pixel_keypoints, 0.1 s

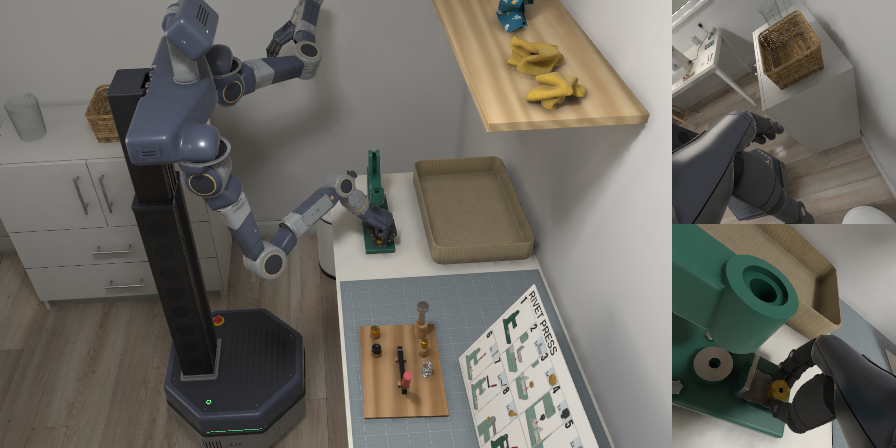R 132 41 1962, 4 75 66, 100 2 -8, 18, tips 13 29 124, 23 62 126, 6 62 125, -10 41 58, -21 41 53. L -178 -613 2354, 8 66 74, 97 -22 10, 96, tips 15 12 123, 21 -106 124, 4 -106 125, -13 -107 122, -28 -104 102. Base. Camera 1359, -3 -76 -65

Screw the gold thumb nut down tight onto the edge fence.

R543473500539518501546520500t507531487i497480493m500486493r500501498l500501498 L446202500 B500500500
